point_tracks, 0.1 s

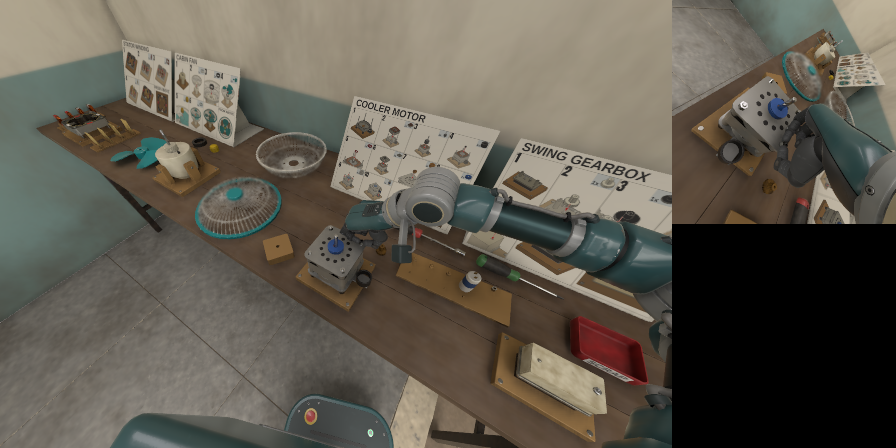R 59 44 547, 5 55 83, -92 -30 25, 0, tips 18 35 106, 19 56 107, 6 45 63, -10 43 56, -22 42 51. Base. Camera 562, 0 -65 -76
0: (363.0, 211.7, 0.447)
1: (364.4, 243.2, 0.545)
2: (356.2, 240.4, 0.550)
3: (0.018, 0.035, 0.106)
4: (0.019, 0.056, 0.107)
5: (0.006, 0.045, 0.063)
6: (-0.010, 0.043, 0.056)
7: (-0.022, 0.042, 0.051)
base: (0.000, 0.000, 0.000)

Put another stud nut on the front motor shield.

0: (363.9, 211.9, 0.448)
1: (364.7, 244.0, 0.545)
2: (356.7, 240.5, 0.551)
3: (0.019, 0.044, 0.103)
4: (0.021, 0.047, 0.102)
6: (-0.010, 0.043, 0.057)
7: (-0.021, 0.041, 0.051)
